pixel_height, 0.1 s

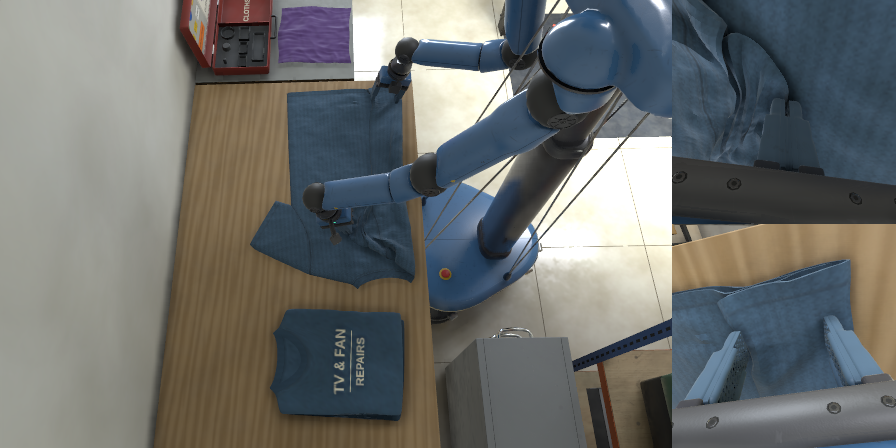R 115 1472 1078, -25 97 0, 97 25 1, 70. L -14 1478 615, 34 94 0, -94 34 -1, 2. Base. Camera 1499, -3 92 39, 100 3 0

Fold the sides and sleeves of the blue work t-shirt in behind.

R384096026500500500501 L346227025500500501498 B500500500
